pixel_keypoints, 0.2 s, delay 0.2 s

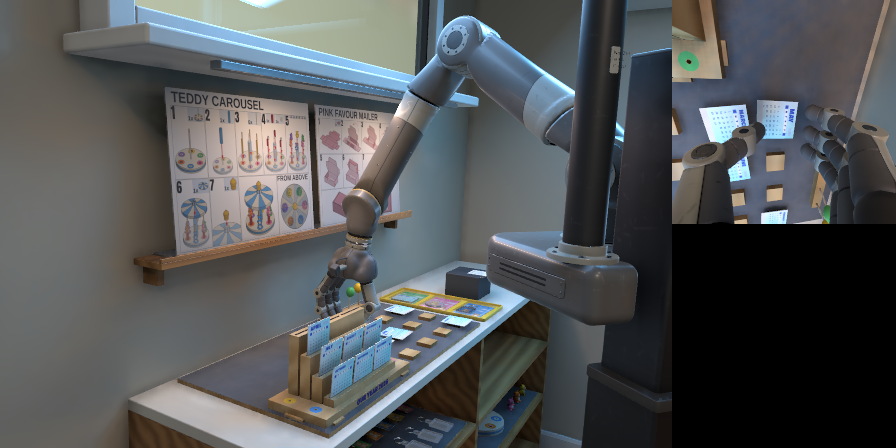R 22 221 1345, -16 96 23, -82 -26 52, 50, tips 0 -38 176, 30 36 178, 0 36 178, -30 36 178. Base. Camera 478, 3 -99 -14

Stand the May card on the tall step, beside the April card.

R517572499t500500500i500500500m500500500r500500500 B500500500
